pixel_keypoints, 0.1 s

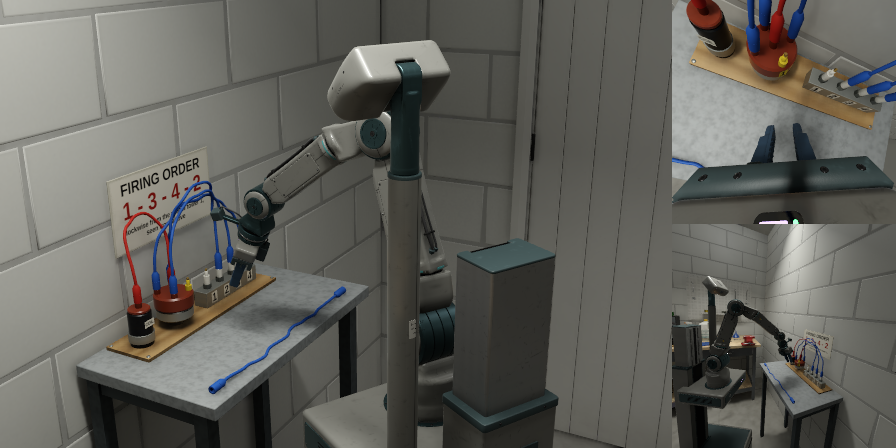R -227 121 1829, -34 77 55, 11 -55 83, 25. Base. Camera 850, -2 -94 -33

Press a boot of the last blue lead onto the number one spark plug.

R427516515420587516419569515 B500500500
